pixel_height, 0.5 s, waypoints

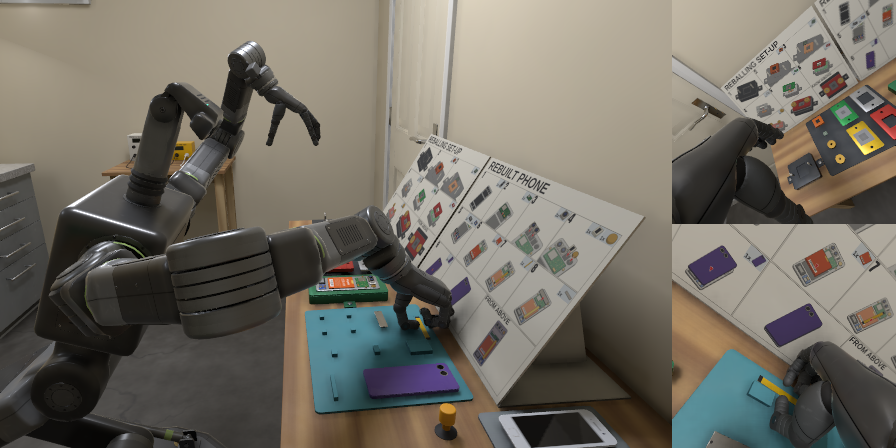R 154 419 670, 3 100 0, 99 -3 10, 5, tips 18 32 106, 18 61 108, 6 44 75, -10 40 66, -21 39 60. L -111 147 1127, 0 100 0, -99 0 -13, 96, tips 15 12 123, 21 -106 124, 4 -106 125, -13 -107 122, -28 -104 102. Base. Camera 419, 0 31 95, 100 0 0

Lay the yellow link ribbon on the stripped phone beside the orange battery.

R423331000500500500495t500505500i501491500m500500500r501500500l501500500 L292140271 B500500500
